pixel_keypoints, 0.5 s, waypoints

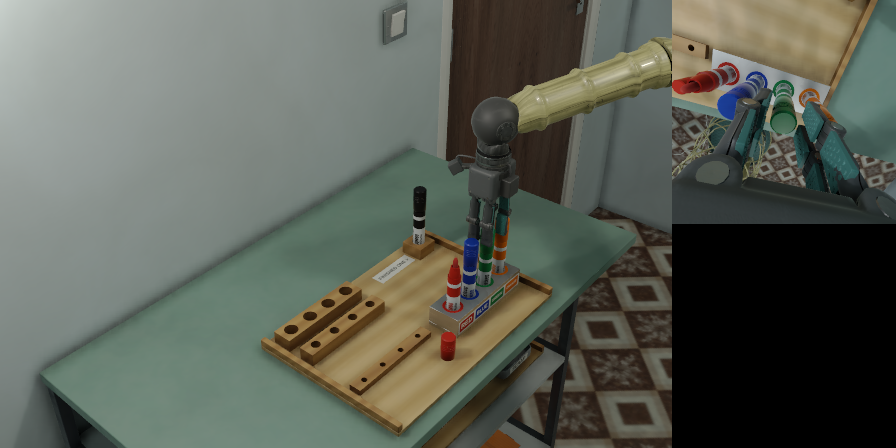R 293 9 1631, 4 83 55, 67 -43 60, 37. Camera 1105, -3 -83 -56

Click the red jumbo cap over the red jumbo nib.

R653411488640503487658482490
